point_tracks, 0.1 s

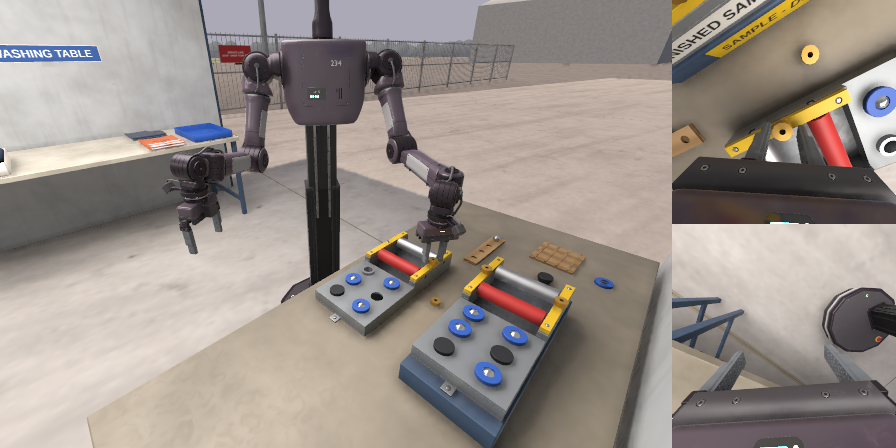R -367 40 876, 1 88 48, 23 -47 85, 110. L 291 103 929, 0 88 48, -98 9 -16, 36. Base. Camera 619, 0 -88 -48
0: (196.0, 198.3, 0.818)
1: (190.9, 249.6, 0.820)
2: (218.2, 226.2, 0.931)
10: (438.1, 222.0, 0.872)
11: (423.1, 258.1, 0.925)
12: (440.4, 256.2, 0.933)
base: (0.000, 0.000, 0.000)

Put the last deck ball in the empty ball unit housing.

0: (196.0, 198.4, 0.818)
1: (190.9, 249.6, 0.820)
2: (218.1, 226.2, 0.931)
10: (438.2, 221.9, 0.871)
11: (426.1, 260.4, 0.914)
12: (437.6, 253.9, 0.944)
